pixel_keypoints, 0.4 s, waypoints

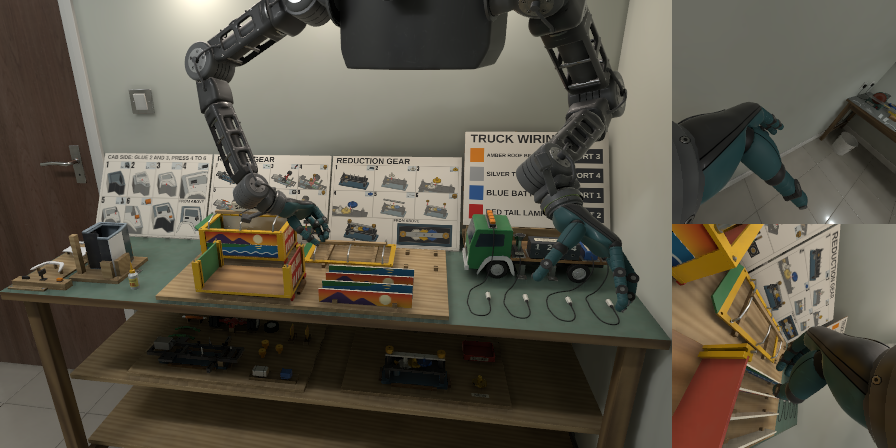R -44 39 1301, 62 78 -6, 53 -36 76, 20, tips 15 29 125, 24 65 126, 6 64 125, -10 40 66. L 365 94 732, -43 85 -30, -85 -27 44, 96, tips 15 12 123, 21 -106 124, 4 -106 125, -13 -107 122. Base. Camera 642, -3 -93 -36

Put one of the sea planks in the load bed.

R494492487525542507528532511t500499500i500500500m500500500r500500500 L762490500701573500784611500 B500500500
